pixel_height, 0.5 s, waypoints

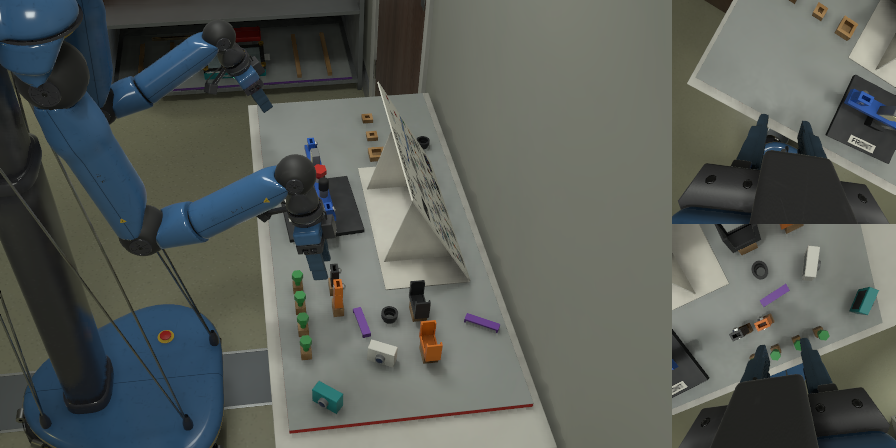R -24 1158 1081, 20 98 -8, -9 -6 -99, 42. L -179 1162 1642, 37 91 17, 45 -1 -89, 41. Base. Camera 1348, 0 70 72, 100 0 0

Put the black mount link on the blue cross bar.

R335255122508476525500 L249089180498487507500 B500500500
